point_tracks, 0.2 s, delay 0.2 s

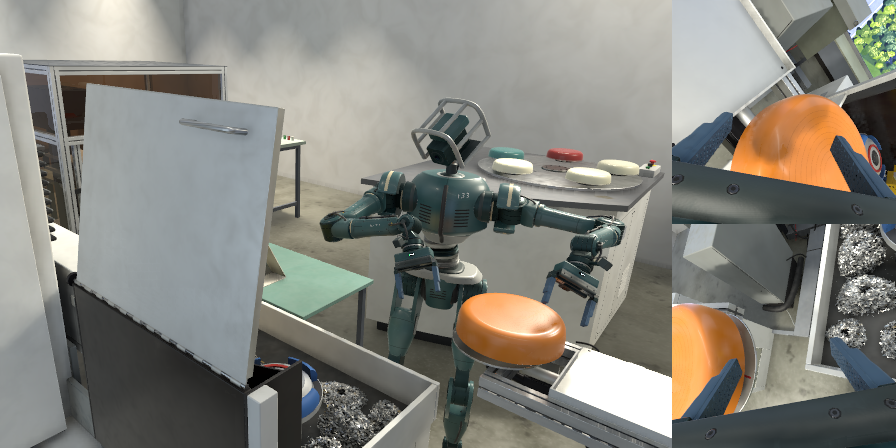R 242 196 1490, 8 92 -39, -90 23 36, 99. L 602 227 1340, -45 80 -41, -86 -50 -3, 110. Base. Camera 1747, 3 -95 -32
0: (412.4, 251.5, 1.536)
1: (437.9, 286.4, 1.468)
2: (398.6, 293.8, 1.511)
10: (576.1, 271.3, 1.389)
11: (543.3, 297.1, 1.338)
12: (585.4, 321.7, 1.342)
base: (0.000, 0.000, 0.000)

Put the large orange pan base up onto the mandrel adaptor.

0: (447.7, 249.3, 1.530)
1: (476.5, 280.5, 1.442)
2: (433.1, 291.5, 1.495)
10: (576.0, 271.4, 1.389)
11: (543.2, 297.3, 1.338)
12: (585.4, 321.9, 1.342)
